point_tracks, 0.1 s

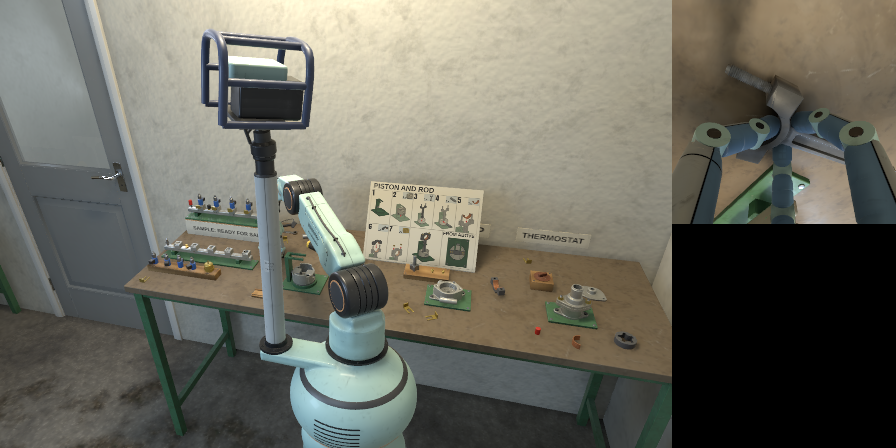R -243 122 1808, 2 92 38, -11 38 -92, 14, tips 0 -12 145, 15 7 145, -15 7 146. Base. Camera 996, -3 -87 -49
0: (270.6, 225.9, 1.763)
1: (273.7, 252.3, 1.824)
2: (271.7, 256.1, 1.793)
3: (0.000, -0.012, 0.145)
4: (0.015, 0.007, 0.145)
5: (-0.015, 0.007, 0.146)
base: (0.000, 0.000, 0.000)

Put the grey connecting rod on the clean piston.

0: (270.0, 221.3, 1.753)
1: (272.8, 248.7, 1.808)
2: (271.6, 251.0, 1.789)
3: (0.000, 0.000, 0.138)
4: (-0.009, 0.000, 0.131)
5: (0.010, -0.001, 0.131)
